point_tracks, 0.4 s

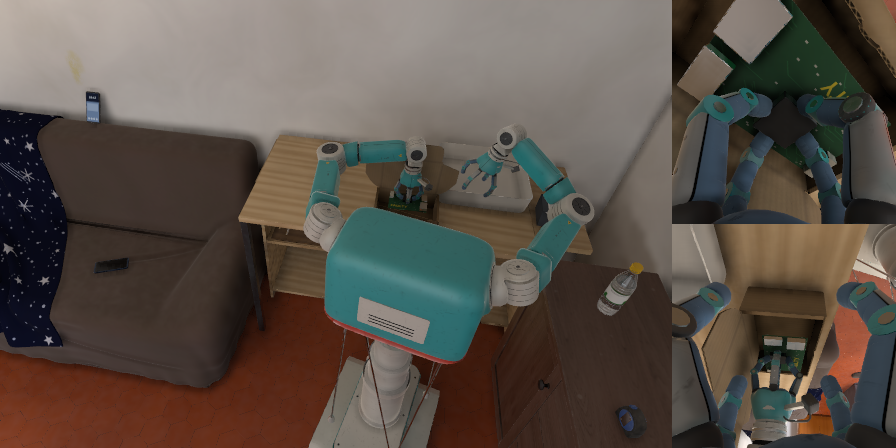R 480 -144 1520, -30 60 74, -77 30 -56, 100, tips 0 -57 123, 57 0 123, 0 56 123, -56 0 123. L 268 -100 1639, -2 72 70, -17 68 -71, 30, tips 0 22 122, 21 0 122, 0 -21 122, -22 0 122. Base. Camera 1155, 2 -72 -69
0: (493.6, 156.7, 1.431)
1: (483.9, 177.1, 1.554)
2: (463.3, 185.8, 1.487)
3: (0.000, -0.057, 0.123)
4: (0.057, 0.000, 0.123)
5: (0.000, 0.056, 0.123)
6: (-0.056, 0.000, 0.123)
10: (411.4, 170.5, 1.556)
11: (406.5, 200.6, 1.622)
12: (407.2, 192.0, 1.657)
13: (0.000, 0.022, 0.122)
14: (0.021, 0.000, 0.122)
15: (0.000, -0.021, 0.122)
16: (-0.022, 0.000, 0.122)
base: (0.000, 0.000, 0.000)

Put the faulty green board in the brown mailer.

5: (0.000, 0.057, 0.123)
6: (-0.057, 0.000, 0.123)
10: (408.8, 183.9, 1.598)
11: (404.3, 211.4, 1.669)
12: (404.8, 205.4, 1.693)
13: (0.000, 0.011, 0.118)
14: (0.007, 0.002, 0.116)
15: (-0.002, -0.007, 0.116)
16: (-0.005, 0.002, 0.115)
